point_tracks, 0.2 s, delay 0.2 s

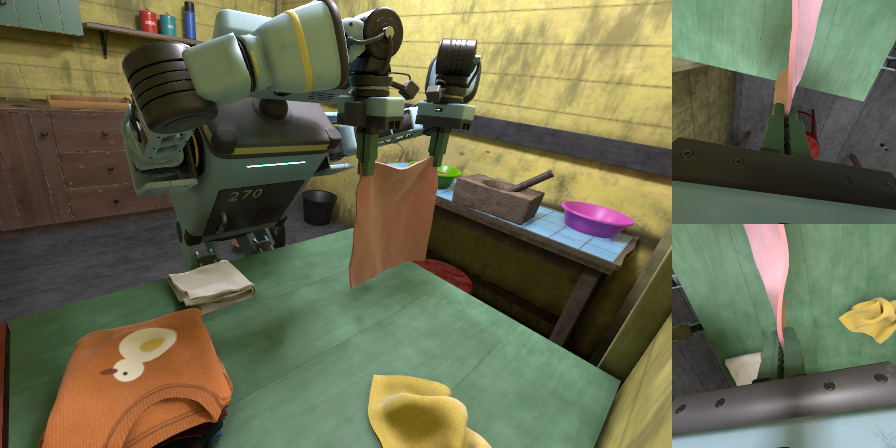R 54 -100 588, -2 92 38, 67 29 -68, 3. L 222 -141 730, -10 94 33, -65 -31 70, 3. Base. Camera 1203, 12 -91 -41
0: (369.0, 96.1, 0.542)
1: (360.4, 166.3, 0.596)
2: (369.9, 168.6, 0.580)
10: (445.5, 103.1, 0.690)
11: (429.7, 159.0, 0.738)
12: (438.4, 160.8, 0.722)
base: (0.000, 0.000, 0.000)

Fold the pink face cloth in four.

0: (369.5, 97.0, 0.545)
1: (359.8, 166.8, 0.599)
2: (369.7, 169.3, 0.582)
10: (445.2, 103.1, 0.693)
11: (430.2, 159.1, 0.739)
12: (437.9, 160.6, 0.725)
